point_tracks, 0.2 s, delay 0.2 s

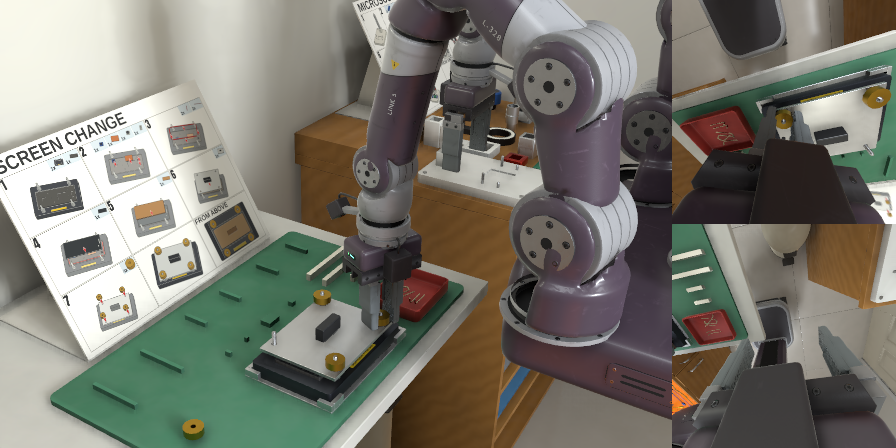R 212 -117 1307, -1 88 47, 54 -39 75, 94. L 61 124 1096, 0 89 46, -86 24 -45, 24. Base. Camera 682, 1 -88 -47
0: (470.3, 81.0, 1.251)
1: (449.1, 163.4, 1.264)
2: (478.3, 140.9, 1.349)
10: (382.0, 236.9, 1.040)
11: (366.0, 318.1, 1.086)
12: (392.5, 308.9, 1.106)
base: (0.000, 0.000, 0.000)

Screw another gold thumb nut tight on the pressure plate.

0: (470.2, 81.0, 1.251)
1: (449.1, 163.5, 1.264)
2: (478.2, 140.9, 1.349)
10: (382.2, 237.2, 1.041)
11: (367.1, 311.8, 1.100)
12: (391.3, 316.0, 1.092)
